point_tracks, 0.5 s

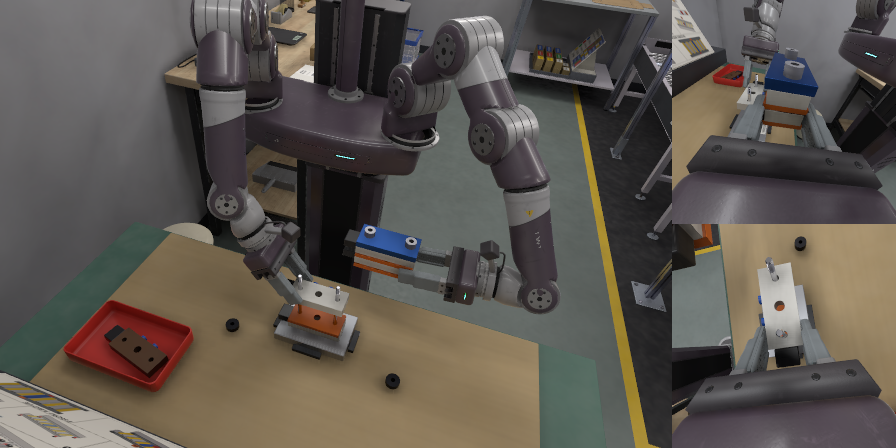R -71 123 835, 51 75 41, -32 61 -72, 46. L 134 75 803, -95 -18 27, 32 -61 72, 52. Base. Camera 784, 6 -74 -66
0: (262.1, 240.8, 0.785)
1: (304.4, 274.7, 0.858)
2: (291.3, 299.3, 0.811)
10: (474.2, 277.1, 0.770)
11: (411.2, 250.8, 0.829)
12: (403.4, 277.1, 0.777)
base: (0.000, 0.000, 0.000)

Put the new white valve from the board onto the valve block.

0: (263.7, 259.9, 0.817)
1: (303.4, 293.0, 0.886)
2: (292.8, 313.6, 0.846)
10: (474.5, 277.1, 0.771)
11: (411.0, 252.0, 0.825)
12: (404.3, 274.6, 0.780)
